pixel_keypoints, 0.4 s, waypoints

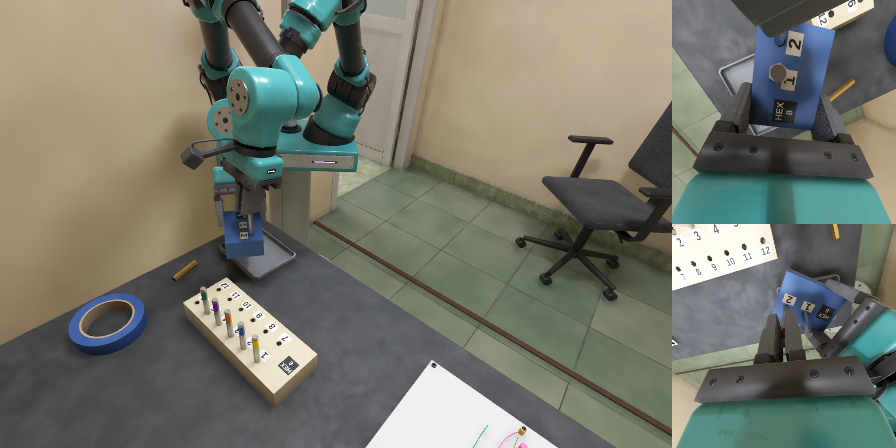R -155 -35 644, -22 84 50, -70 -49 51, 7. L -190 -12 737, 6 99 12, -97 9 -25, 70. Camera 542, 7 -81 -59

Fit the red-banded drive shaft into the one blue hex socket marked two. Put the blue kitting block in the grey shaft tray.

R418374504415474506409466501 L401399500385491499425486496
